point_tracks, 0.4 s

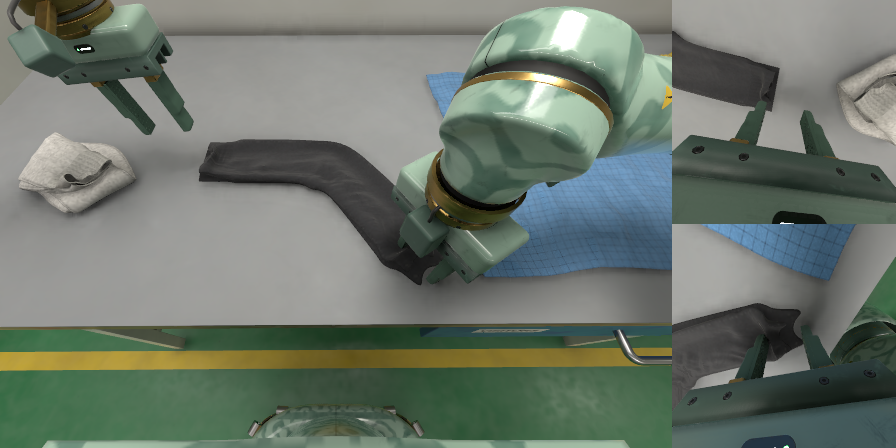R 105 39 335, -1 50 86, 53 74 -42, 44. L -231 -138 369, 11 49 86, -99 5 10, 47. Base. Head 0 60. Camera 472, 0 -50 -87
0: (461.0, 198.0, 0.232)
1: (404.0, 235.1, 0.349)
2: (439.0, 276.5, 0.322)
10: (82.3, 19.5, 0.265)
11: (140.3, 122.5, 0.372)
12: (186.4, 118.4, 0.366)
base: (0.000, 0.000, 0.000)
head: (-0.001, 1.048)

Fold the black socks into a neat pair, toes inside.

0: (460.1, 199.6, 0.235)
1: (404.0, 236.0, 0.352)
2: (438.7, 277.1, 0.325)
10: (82.2, 19.5, 0.265)
11: (140.3, 122.5, 0.372)
12: (186.4, 118.4, 0.366)
head: (-0.001, 1.046)
